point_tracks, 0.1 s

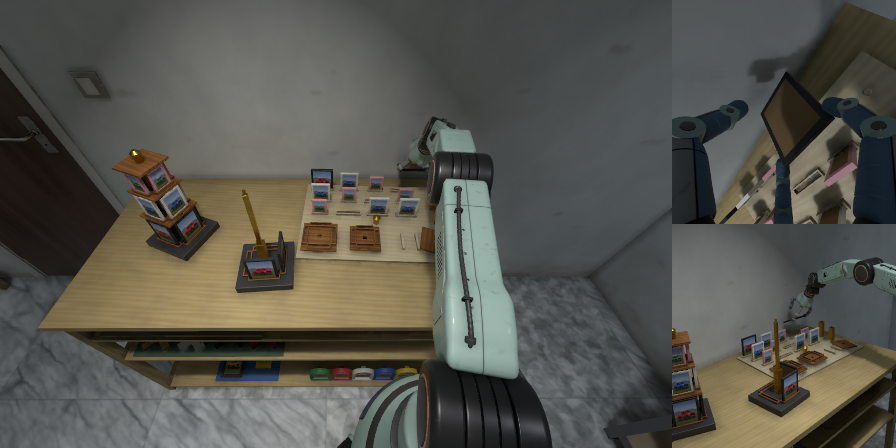R 291 -233 1062, -2 13 99, 0 99 -13, 91, tips 0 -51 147, 48 26 146, -48 26 146. Base. Head -34 47. Camera 764, 0 -68 -74
0: (422.2, 149.3, 0.944)
1: (411.2, 147.7, 1.070)
2: (412.3, 175.8, 1.055)
3: (0.000, -0.051, 0.147)
4: (0.048, 0.026, 0.146)
5: (-0.048, 0.026, 0.146)
base: (0.000, 0.000, 0.000)
head: (-0.593, 0.826)

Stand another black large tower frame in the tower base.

0: (422.4, 148.4, 0.941)
1: (411.4, 148.7, 1.066)
2: (412.4, 173.2, 1.054)
3: (0.000, -0.051, 0.146)
4: (0.019, 0.021, 0.142)
5: (-0.018, 0.020, 0.142)
